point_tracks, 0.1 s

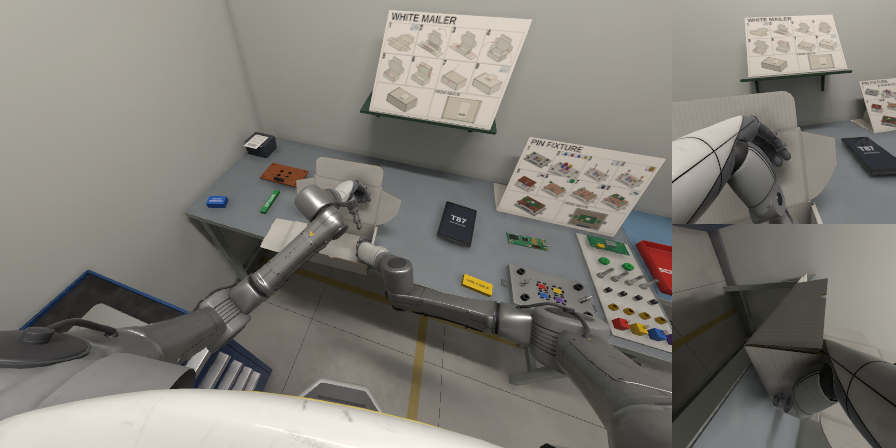R 134 90 858, 34 -14 93, -91 -29 29, 6, tips 18 46 133, 24 67 134, 6 68 134, -11 69 131. L 93 -59 767, 57 44 69, -18 89 -42, 84, tips 7 23 128, 25 -77 135, 7 -77 135, -12 -78 132. Base. Head 10 50. Camera 1550, 0 -64 -77
0: (364.4, 256.8, 0.747)
1: (375.4, 249.1, 0.854)
2: (368.6, 246.8, 0.862)
3: (0.018, 0.046, 0.133)
4: (0.024, 0.067, 0.134)
5: (0.006, 0.068, 0.134)
6: (-0.011, 0.069, 0.131)
10: (343.5, 184.2, 0.684)
11: (361.7, 218.9, 0.745)
12: (365.7, 191.4, 0.789)
13: (0.007, 0.023, 0.128)
14: (0.025, -0.077, 0.135)
15: (0.007, -0.077, 0.135)
16: (-0.012, -0.078, 0.132)
base: (0.000, 0.000, 0.000)
head: (0.169, 0.880)

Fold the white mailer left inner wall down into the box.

0: (364.4, 258.3, 0.749)
1: (374.7, 249.5, 0.857)
2: (369.4, 247.7, 0.863)
3: (0.019, 0.062, 0.127)
4: (0.023, 0.062, 0.132)
5: (0.006, 0.066, 0.134)
6: (-0.011, 0.065, 0.130)
10: (345.0, 179.6, 0.705)
11: (362.6, 213.5, 0.767)
12: (366.4, 187.0, 0.810)
15: (0.007, -0.078, 0.136)
head: (0.171, 0.879)
